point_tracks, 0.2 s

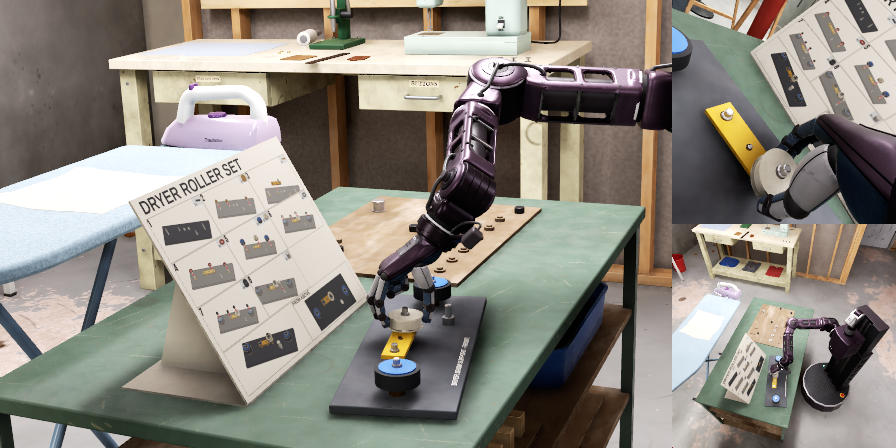R 96 132 1592, 5 96 27, -100 6 -3, 45, tips 12 8 104, 20 65 105, 6 65 105, -9 36 47, -18 35 43. Base. Camera 609, -5 -96 -27
0: (399.8, 234.9, 1.559)
1: (425.4, 314.4, 1.593)
2: (379.9, 317.3, 1.591)
3: (0.012, 0.008, 0.104)
4: (0.020, 0.065, 0.105)
5: (0.006, 0.065, 0.105)
6: (-0.009, 0.036, 0.047)
7: (-0.018, 0.035, 0.043)
base: (0.000, 0.000, 0.000)

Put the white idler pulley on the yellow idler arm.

0: (399.9, 235.2, 1.559)
1: (428.4, 314.4, 1.593)
2: (377.1, 317.8, 1.591)
3: (0.012, 0.002, 0.104)
4: (0.020, 0.072, 0.105)
5: (0.006, 0.072, 0.105)
